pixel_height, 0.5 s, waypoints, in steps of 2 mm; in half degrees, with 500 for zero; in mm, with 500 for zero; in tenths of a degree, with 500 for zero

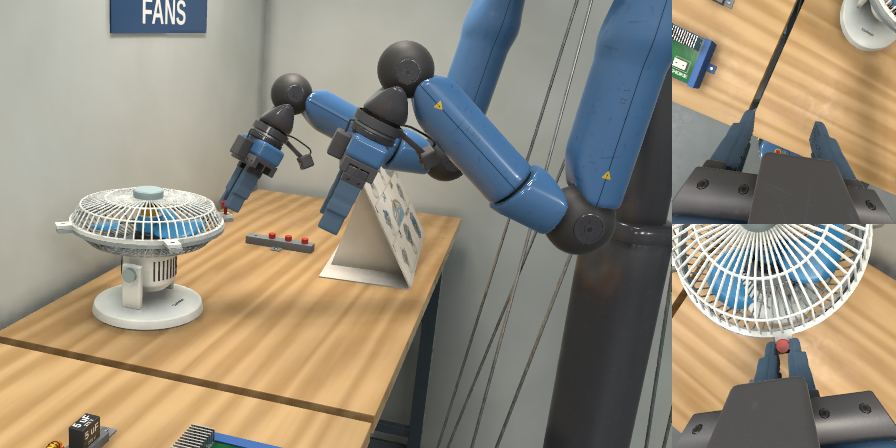R -162 338 1288, -42 88 -24, -49 0 87, 14. L 15 268 992, -37 93 0, 1 0 100, 66. Base. Camera 1376, 2 27 96, 100 -8 0

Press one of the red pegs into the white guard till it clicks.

R231202519500500500486 L331215554 B500500500
